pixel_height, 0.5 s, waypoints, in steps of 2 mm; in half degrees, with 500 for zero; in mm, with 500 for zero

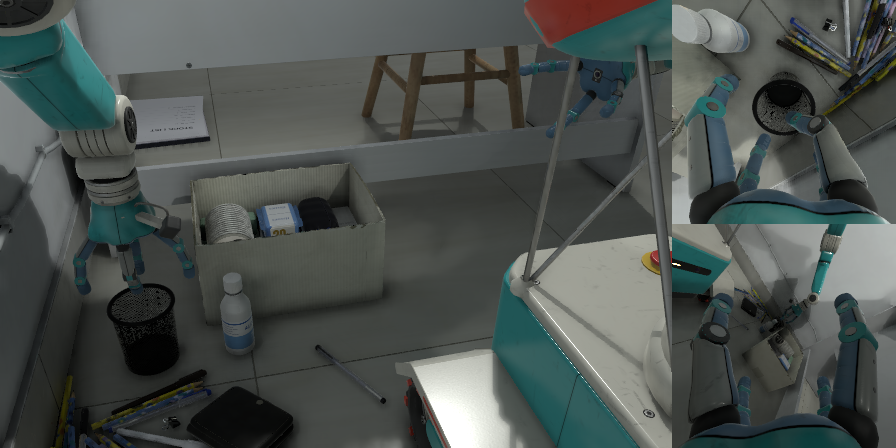R 329 286 838, -82 11 -56, -57 -15 81, 126, tips 0 -73 123, 72 0 123, 0 72 123, -72 0 123. L -266 468 631, 1 100 0, 23 0 -97, 31, tips 0 12 125, 67 0 123, 0 -33 128, -64 0 123. Camera 609, 0 52 85, 100 1 0

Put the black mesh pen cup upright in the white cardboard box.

R563089162 L135284065500500500469t500495498i498500500m500526495r500500500
